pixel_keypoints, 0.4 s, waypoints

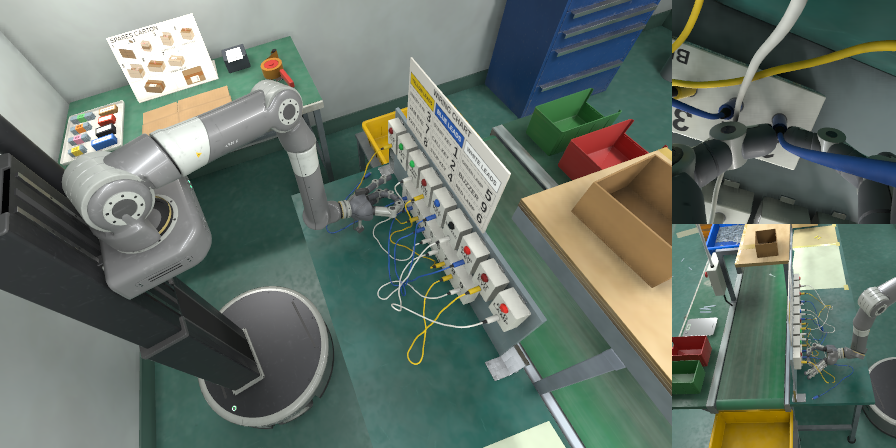R 209 -84 1157, 96 -19 21, -28 -56 78, 4, tips 0 -18 160, 30 106 171, 0 10 162, -30 99 175. Base. Camera 1781, -13 -54 -83

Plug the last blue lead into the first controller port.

R525472499561466495556458503t500497498i500518486m500510498r500526482 B500500500
